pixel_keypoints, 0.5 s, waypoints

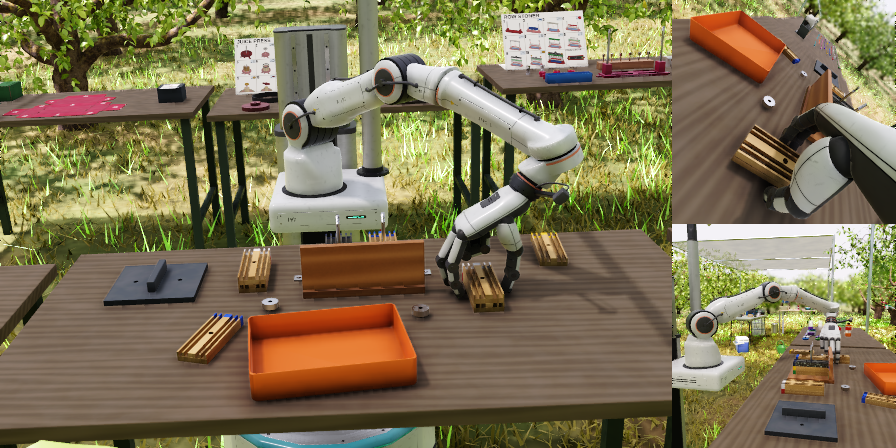R 283 116 1529, 5 94 34, -100 4 3, 70, tips 21 21 176, 34 113 178, 9 113 178, -14 58 83, -32 59 75. Base. Camera 667, -5 -94 -34

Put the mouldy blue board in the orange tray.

R645484495669571495619573495t500496500i500503500m500503500r500499508l502497508 B500500500
